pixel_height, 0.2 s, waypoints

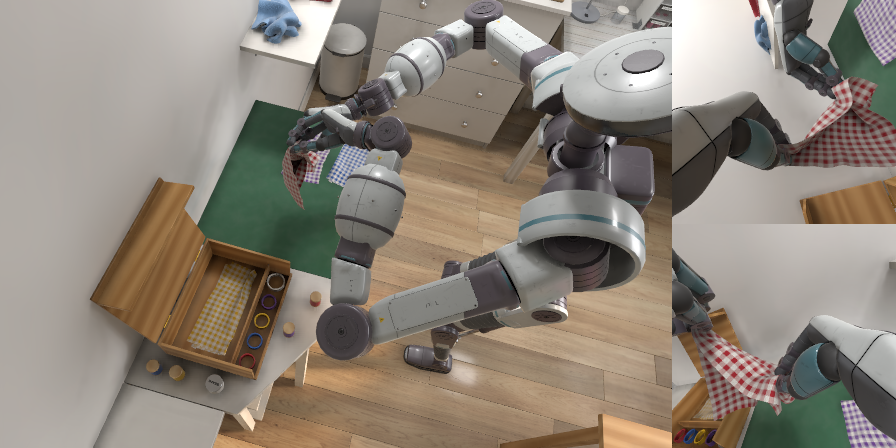R 7 1065 833, -38 57 -73, -91 -10 40, 0, tips 21 46 154, 30 65 155, 5 64 155. L -17 932 745, -87 42 -25, 28 0 -96, 0, tips 21 -50 155, 30 -67 156, 6 -62 155. Base. Camera 1328, 8 87 49, 100 -9 0

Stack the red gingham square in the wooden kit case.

R305149262500500500522t500488499i500516500m500517500 L296144396t502486496i499509497m500504498 B500501500
